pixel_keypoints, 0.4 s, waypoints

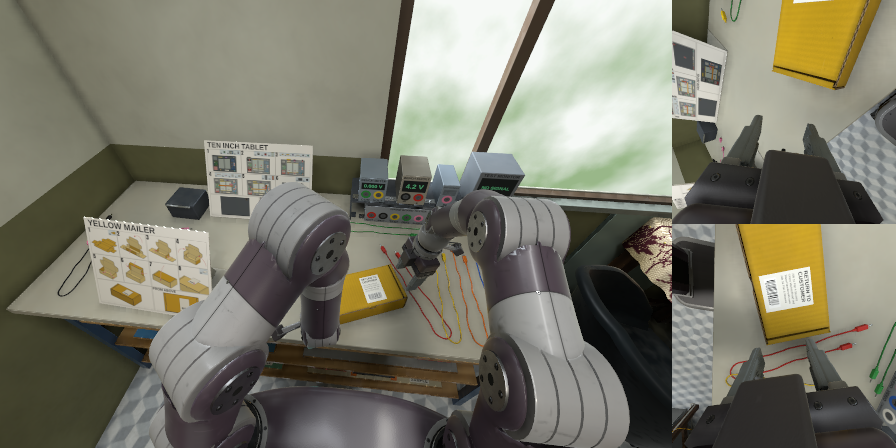R 201 146 772, -17 66 73, -25 -74 62, 60. L -65 209 722, -16 8 98, 21 98 -5, 60. Base. Camera 791, 0 -69 -72

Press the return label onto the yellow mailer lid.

R620523504602579504590543501 L478632500478638500472594500 B500500500
